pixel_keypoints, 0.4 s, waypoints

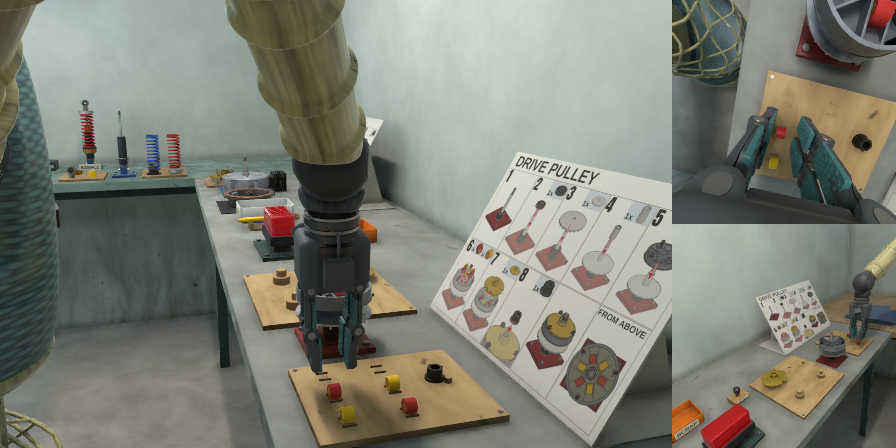R -7 149 735, -1 95 31, 98 -5 20, 29. Camera 1186, 0 -97 -23

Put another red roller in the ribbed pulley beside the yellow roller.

R496581508475719506513712509
